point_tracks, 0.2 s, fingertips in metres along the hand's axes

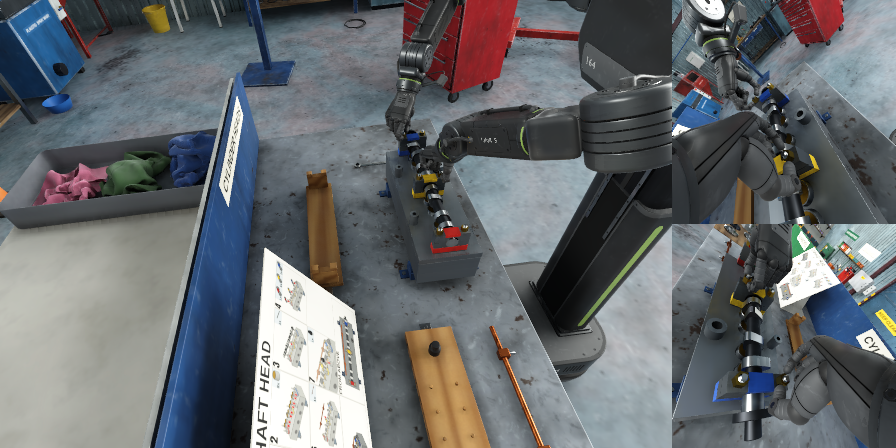R 185 -240 1015, 9 67 74, -50 67 -55, 10, tips 14 24 90, 14 56 92, 6 36 55, -8 34 50, -18 33 45. L 248 -117 894, 8 69 72, 25 68 -69, 10, tips 15 -23 90, 14 -56 92, 5 -36 59, -8 -33 52, -18 -33 47. Base. Camera 773, -9 -68 -73
0: (404.1, 95.5, 0.927)
1: (404.3, 132.9, 1.023)
2: (400.0, 138.7, 1.007)
3 thumb: (0.014, 0.024, 0.090)
4 index: (0.014, 0.056, 0.092)
5 middle: (0.006, 0.036, 0.055)
6 ring: (-0.008, 0.034, 0.050)
7 little: (-0.018, 0.033, 0.045)
10: (443.9, 131.7, 0.808)
11: (440.2, 178.5, 0.883)
12: (434.7, 171.1, 0.904)
13 thumb: (0.015, -0.023, 0.090)
14 index: (0.014, -0.056, 0.092)
15 middle: (0.005, -0.036, 0.059)
16 ring: (-0.008, -0.033, 0.052)
17 little: (-0.018, -0.033, 0.047)
base: (0.000, 0.000, 0.000)

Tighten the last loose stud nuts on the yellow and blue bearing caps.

0: (403.8, 94.9, 0.926)
1: (401.3, 132.4, 1.024)
2: (401.7, 138.8, 1.004)
3 thumb: (0.014, 0.023, 0.091)
5 middle: (0.006, 0.036, 0.060)
6 ring: (-0.008, 0.033, 0.052)
7 little: (-0.017, 0.033, 0.047)
10: (444.5, 131.5, 0.807)
11: (443.5, 177.0, 0.885)
12: (433.6, 171.4, 0.903)
14 index: (0.015, -0.055, 0.092)
15 middle: (0.005, -0.036, 0.061)
16 ring: (-0.008, -0.034, 0.053)
17 little: (-0.018, -0.034, 0.048)
